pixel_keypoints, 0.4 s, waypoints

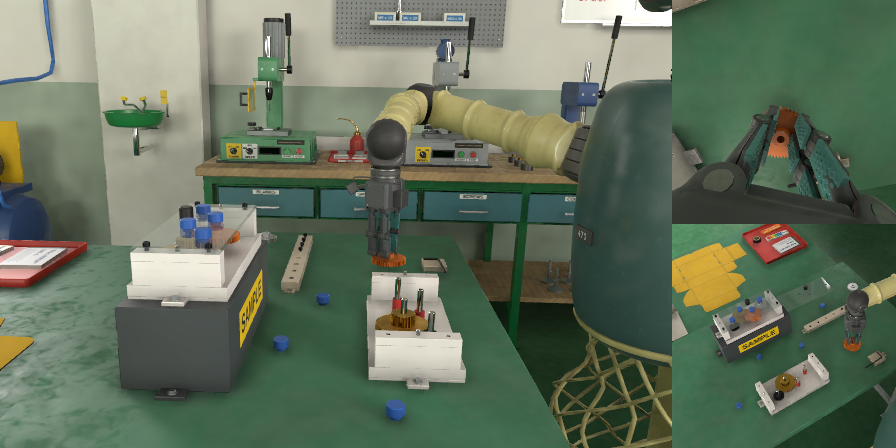R 102 49 1279, -1 97 24, 56 -20 81, 23. Base. Camera 1271, 2 -97 -25

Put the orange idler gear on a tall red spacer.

R553423440547513444555507439 B500500500
